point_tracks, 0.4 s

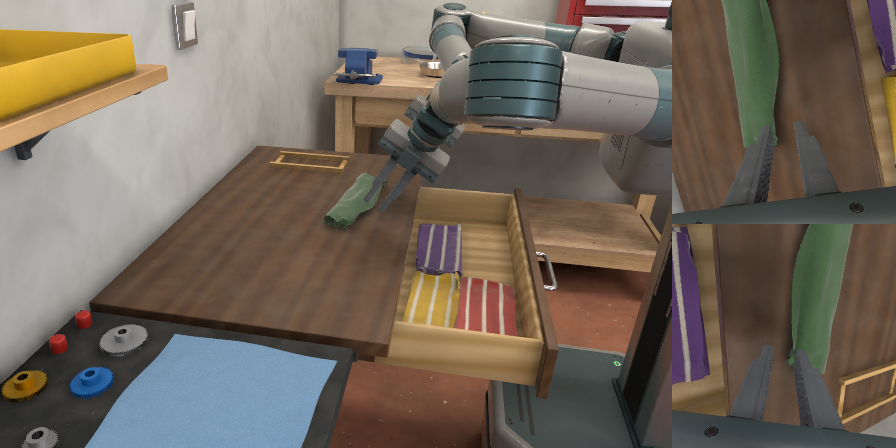R 153 -131 1298, -49 71 50, -81 -59 4, 25. L 85 -49 1133, -46 65 61, 81 58 0, 25. Base. Camera 1333, 1 -89 -45
0: (428.6, 127.2, 1.238)
1: (407.1, 173.3, 1.297)
2: (391.8, 162.3, 1.299)
10: (407.3, 157.7, 1.060)
11: (384.8, 205.6, 1.133)
12: (367.2, 193.1, 1.133)
base: (0.000, 0.000, 0.000)

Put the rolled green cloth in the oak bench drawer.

0: (424.1, 125.2, 1.242)
1: (407.0, 174.0, 1.298)
2: (386.6, 160.6, 1.301)
10: (401.5, 154.9, 1.063)
11: (384.6, 205.7, 1.135)
12: (361.2, 190.5, 1.137)
